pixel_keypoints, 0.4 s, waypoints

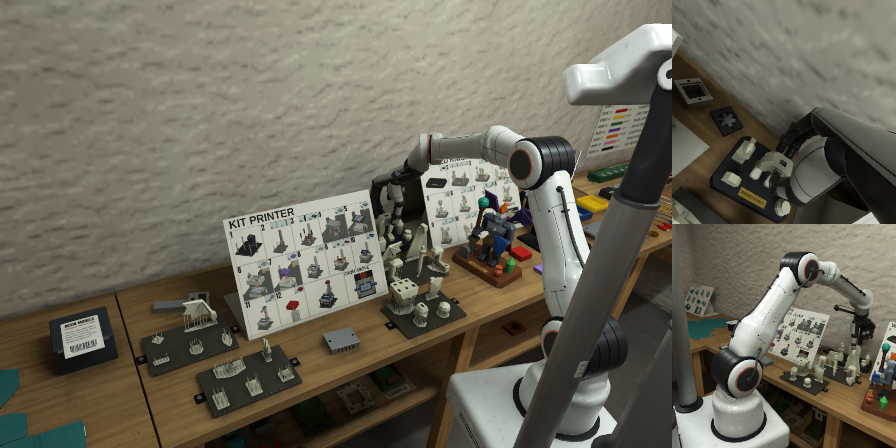R 161 -25 1531, -1 88 47, -61 -38 69, 40, tips 21 36 176, 33 97 178, 9 97 178, -14 60 80, -31 59 73. Base. Camera 853, 6 -86 -51

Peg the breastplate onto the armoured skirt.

R551434500556492497542480502t500495500i500504500m500504500r500497510l500498508 B500500500
